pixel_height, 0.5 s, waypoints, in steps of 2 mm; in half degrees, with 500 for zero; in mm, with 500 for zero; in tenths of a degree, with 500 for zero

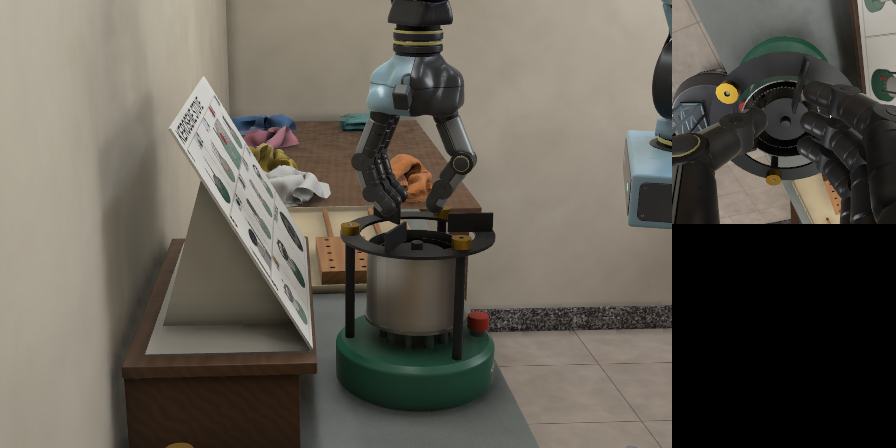R 97 296 1122, 0 100 1, -95 -1 31, 30, tips 0 -28 175, 30 26 178, 0 26 178, -30 26 178. Base. Camera 1369, 0 29 96, 100 0 0

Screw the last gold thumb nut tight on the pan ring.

R452200535500390499501t500501500i500500500m500500500r500500500 B500500500
